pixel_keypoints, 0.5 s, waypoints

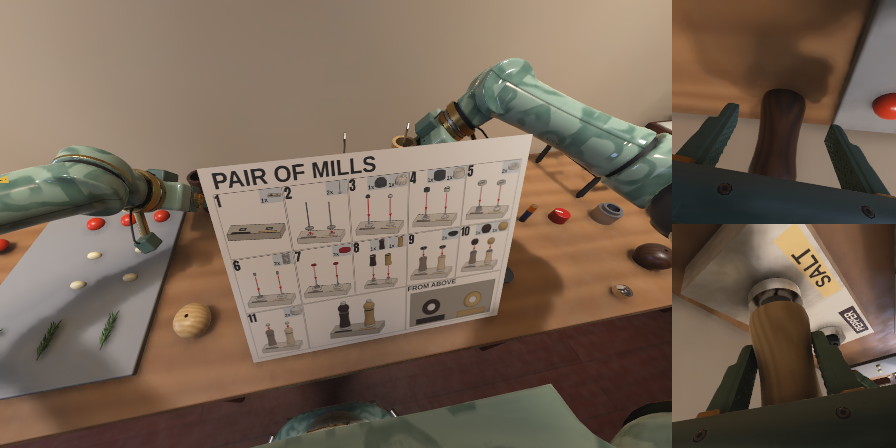R 142 -132 530, -60 42 69, -19 76 -62, 51. L -307 -46 518, 6 4 100, -99 -8 7, 81. Base. Head -9 51. Camera 430, 0 -63 -77

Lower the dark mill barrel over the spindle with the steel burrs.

R607367529560407518559432531 L332444594353456572389460574 B500500500 E500500
